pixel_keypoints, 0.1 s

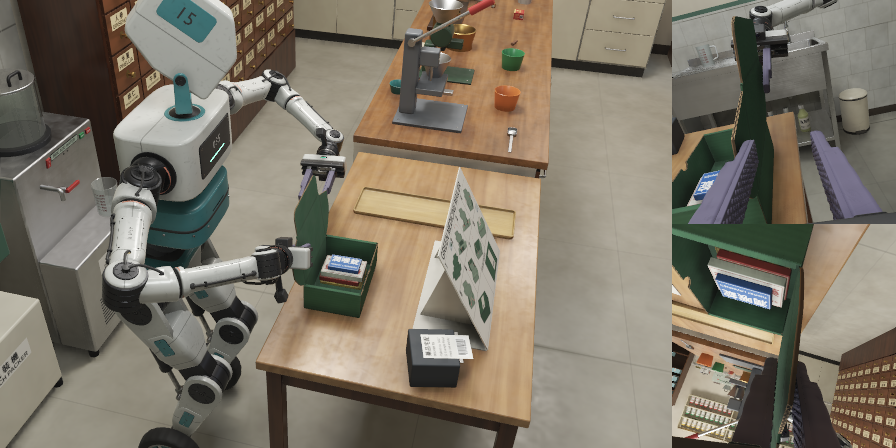R -85 63 1757, 26 -10 96, -97 -4 26, 14. L -68 -76 1963, -22 69 -69, -97 -9 22, 52. Base. Camera 2033, 2 -82 -58

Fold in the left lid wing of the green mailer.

R452540507473531507461530507 L484420501463459502488460501 B500500500
